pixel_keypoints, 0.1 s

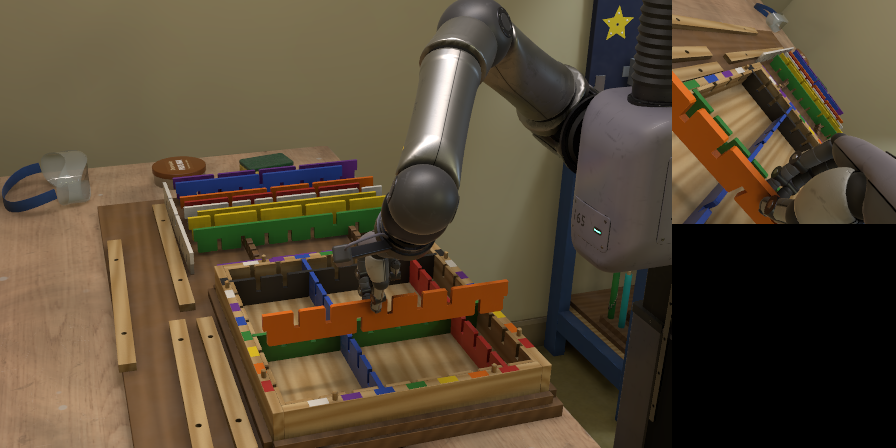R 45 89 1060, -1 89 46, -28 -45 85, 1, tips 13 33 104, 20 46 105, 5 47 105, -8 32 51. Base. Camera 636, 0 -92 -40

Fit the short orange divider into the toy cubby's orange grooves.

R542489497541630499537619496t503518492i498491496m500492496r500501500 B500500500
